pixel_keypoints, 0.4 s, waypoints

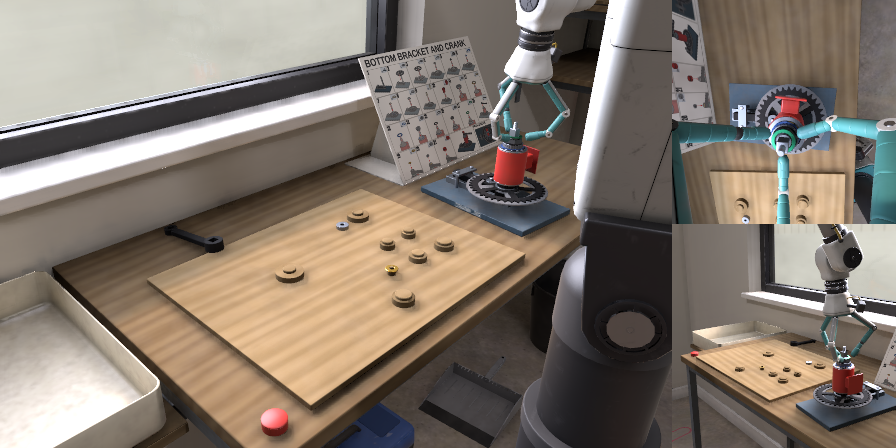R 353 -155 1165, -2 82 57, 19 57 -80, 38, tips 0 -26 167, 23 13 167, -22 12 167. Base. Camera 532, 0 -89 -46

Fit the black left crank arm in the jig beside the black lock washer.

R684283506668366498682381490t500500500i500500500m500500500 B500500500
